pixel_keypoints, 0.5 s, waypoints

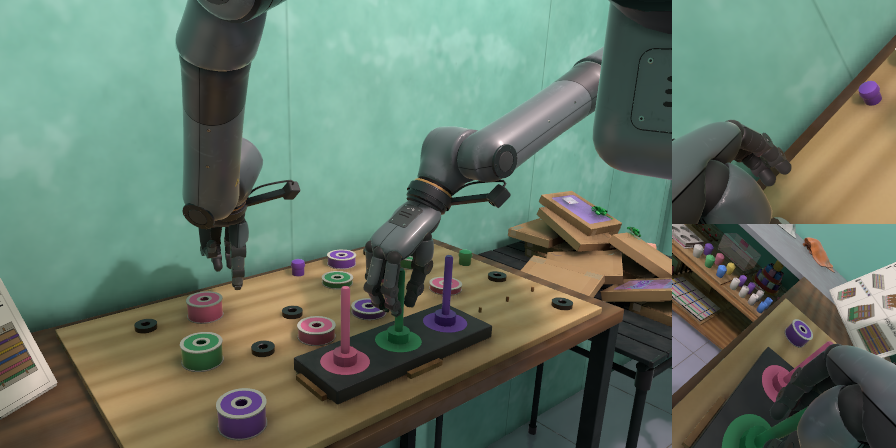R 90 107 816, -1 95 32, -79 19 -59, 17, tips 17 30 123, 25 63 124, 6 64 125, -13 41 66. L -172 75 958, -1 95 31, 41 29 -87, 67, tips 17 -5 124, 27 -88 125, 6 -88 125, -13 -40 66. Camera 447, 0 -95 -31

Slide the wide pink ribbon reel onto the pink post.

R567489504564605504564617500t500506500i500499500m500491500r500500500 L391462500401583498388553502t500500500i500499500m500500500r500499499
